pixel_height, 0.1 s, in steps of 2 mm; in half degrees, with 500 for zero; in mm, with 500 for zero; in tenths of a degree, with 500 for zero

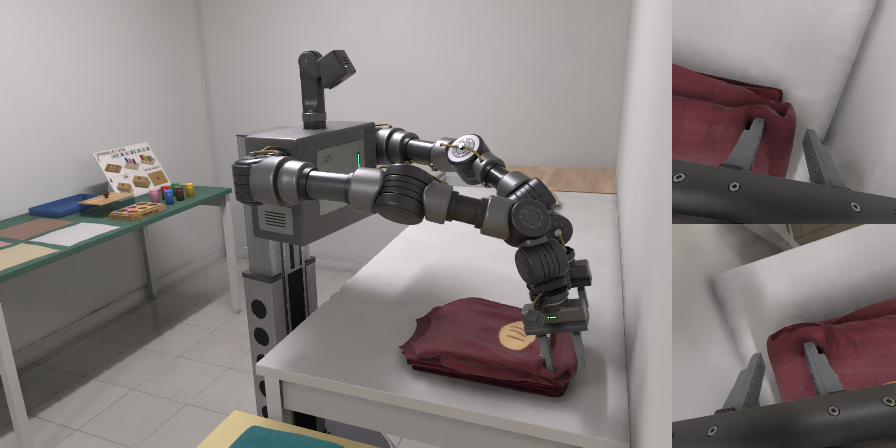R 414 581 957, 24 96 -12, -87 27 41, 46. L 507 581 1155, 24 96 -11, 87 -27 -41, 46. Base. Camera 1495, -1 28 96, 100 5 0

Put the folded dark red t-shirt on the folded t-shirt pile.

R565355465500500499500 L572308465500499499500 B500500500
